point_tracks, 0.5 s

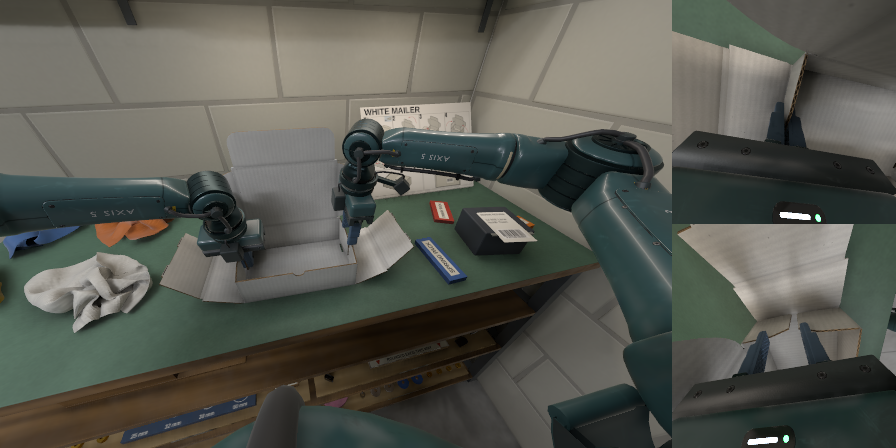R 31 16 511, -7 71 70, 19 70 -69, 44. L -204 86 512, -4 62 78, 98 -12 15, 2. Base. Camera 1245, 0 -80 -61
0: (355.7, 186.6, 0.428)
1: (345.4, 220.3, 0.533)
2: (351.8, 240.5, 0.489)
10: (228.7, 229.1, 0.418)
11: (251.0, 259.7, 0.514)
12: (240.8, 261.1, 0.511)
base: (0.000, 0.000, 0.000)

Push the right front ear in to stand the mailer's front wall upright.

0: (354.9, 190.4, 0.436)
1: (344.9, 222.7, 0.543)
2: (351.4, 242.9, 0.498)
10: (228.3, 229.4, 0.420)
11: (253.6, 259.9, 0.516)
12: (238.0, 262.1, 0.511)
